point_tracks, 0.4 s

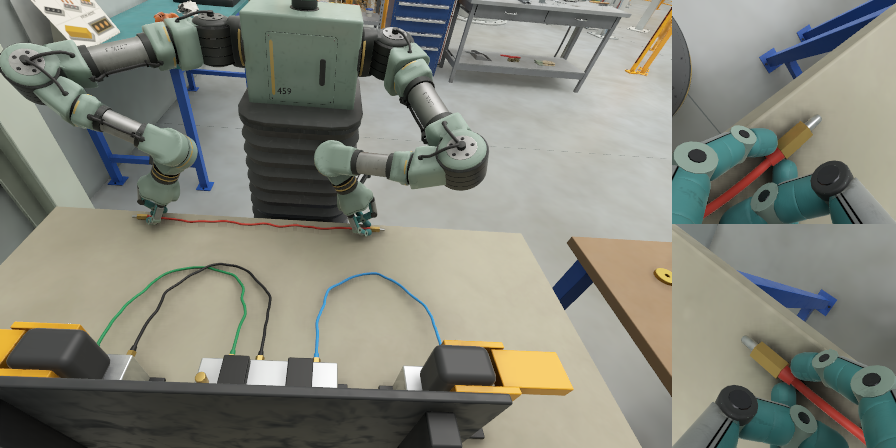R -494 -25 869, -56 60 57, 83 40 39, 22, tips 0 28 102, 13 7 146, -13 7 146. L 93 6 898, 44 65 62, 90 -31 -31, 23, tips 0 -28 102, 13 -7 146, -14 -7 146. Base. Camera 1484, 7 -72 -69
0: (160.0, 183.2, 0.800)
1: (140.1, 210.1, 0.861)
2: (156.7, 216.7, 0.877)
3: (0.000, 0.028, 0.102)
4: (0.013, 0.007, 0.146)
5: (-0.013, 0.007, 0.146)
10: (351.2, 194.2, 0.824)
11: (376.3, 222.9, 0.892)
12: (361.7, 227.6, 0.905)
13: (0.000, -0.028, 0.102)
14: (0.013, -0.007, 0.146)
15: (-0.014, -0.007, 0.146)
base: (0.000, 0.000, 0.000)

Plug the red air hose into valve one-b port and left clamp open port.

0: (160.1, 184.6, 0.802)
1: (139.1, 210.9, 0.862)
2: (157.9, 218.3, 0.880)
4: (0.015, 0.012, 0.149)
5: (-0.016, 0.011, 0.149)
10: (351.4, 195.0, 0.827)
11: (377.0, 223.4, 0.894)
12: (361.3, 228.5, 0.908)
13: (0.000, -0.028, 0.101)
14: (0.015, -0.012, 0.148)
15: (-0.013, -0.011, 0.148)
